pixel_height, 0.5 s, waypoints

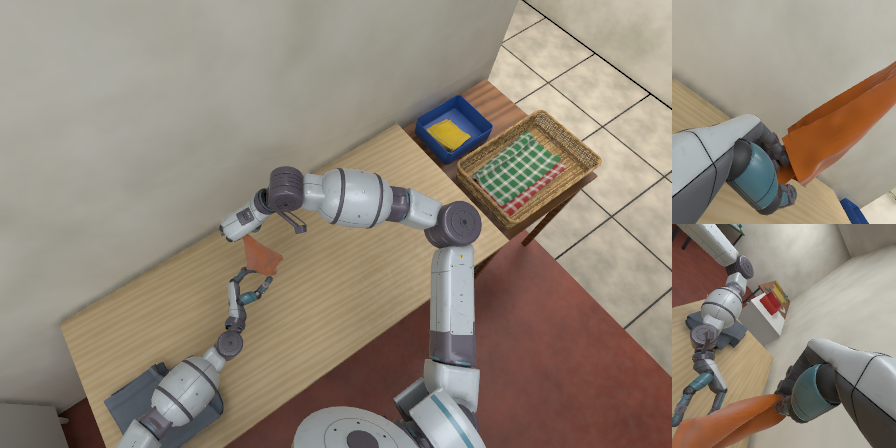R -307 1042 481, -30 92 26, -85 -14 -50, 0, tips 20 49 154, 31 62 155, 6 59 153. L -298 1337 455, 73 18 66, 67 0 -74, 31, tips 22 -32 153, 30 -84 155, 6 -83 154. Base. Camera 1500, -3 90 43, 100 4 0

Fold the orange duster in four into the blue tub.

R238231458500500500501t506539482i497474487m501490494 L263268163500500500501t500500500i500501500m500500500 B500500500
